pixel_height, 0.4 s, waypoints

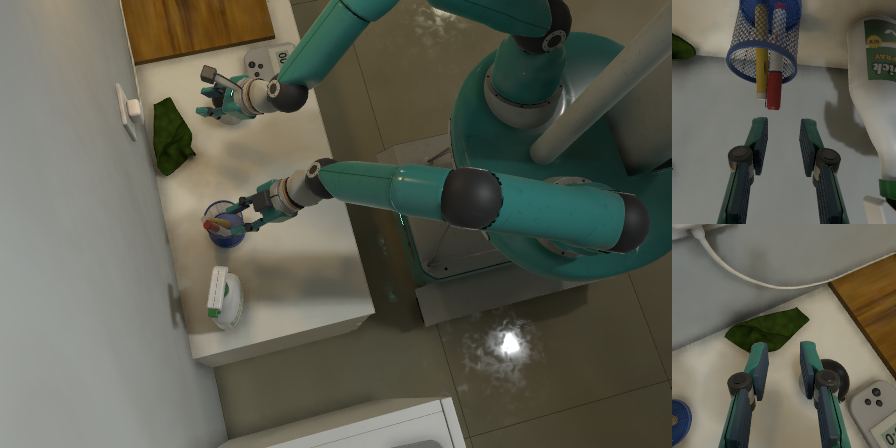R -171 1209 576, -69 69 22, 21 -11 97, 29. L -105 1242 344, -71 69 -14, 25 6 -97, 29. Camera 1422, 7 96 26, 100 -7 0

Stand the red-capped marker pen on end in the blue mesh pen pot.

R207101212 L261231207500500500500
